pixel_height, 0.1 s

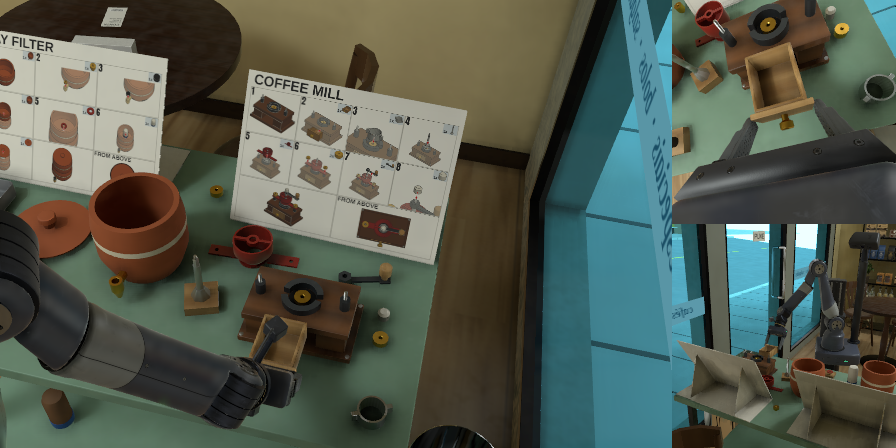R -67 905 569, 15 78 61, 97 0 -24, 83. Base. Camera 995, 3 71 70, 100 -4 0

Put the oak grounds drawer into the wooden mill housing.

R272385059500500500489 B500500500
